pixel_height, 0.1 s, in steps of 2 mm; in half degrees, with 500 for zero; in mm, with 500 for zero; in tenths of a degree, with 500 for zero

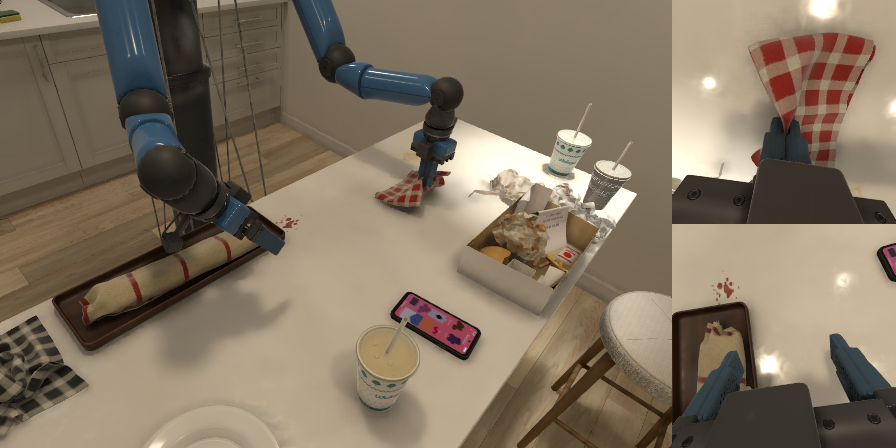R -96 514 598, 48 78 40, 72 -8 -69, 94. L 280 582 927, 1 100 -2, -69 2 72, 5. Base. Camera 1560, 6 63 78, 100 -9 0

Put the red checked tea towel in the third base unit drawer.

R256232523 L423170499496500495499 B500500500
